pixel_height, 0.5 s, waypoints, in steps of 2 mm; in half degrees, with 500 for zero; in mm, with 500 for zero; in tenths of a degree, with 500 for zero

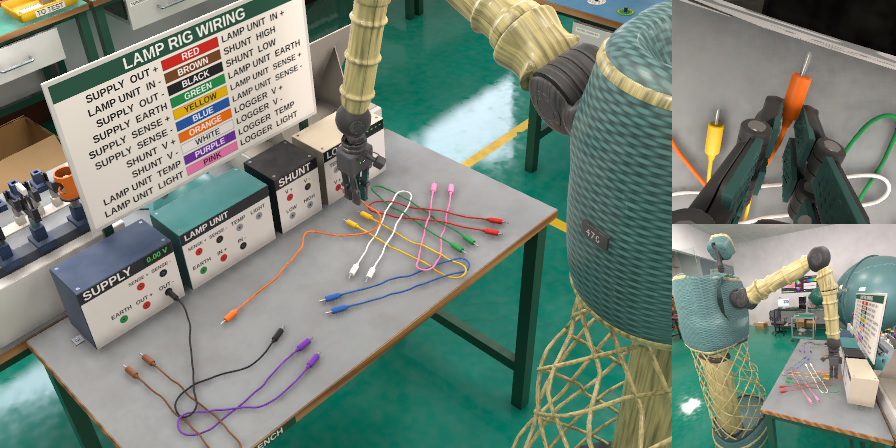R -47 1231 1680, -4 100 5, 73 -1 68, 13. Base. Camera 2064, -5 62 78, 100 8 0

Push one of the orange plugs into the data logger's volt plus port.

R352191416500500499487 B500500500
